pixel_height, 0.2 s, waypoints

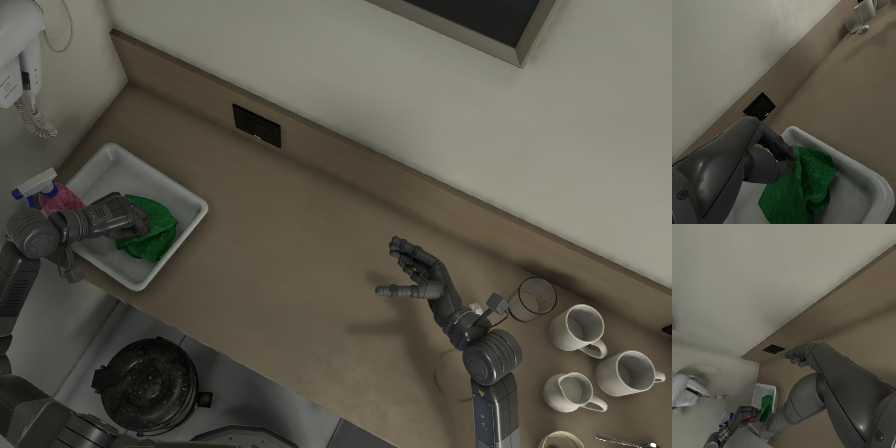R 156 975 339, -95 4 32, 31 38 87, 96, tips 15 -12 123, 21 106 124, 4 106 125, -13 107 122, -28 104 102. L -327 1173 476, 26 95 16, -79 31 -52, 0, tips 15 -40 125, 27 -48 125, 7 -46 125, -10 -43 56, -22 -42 51. Camera 1258, 6 92 39, 100 -6 0

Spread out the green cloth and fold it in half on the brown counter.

R389265283500500500500 L140231070t502475490i493511495m497510494r500501500l501501501
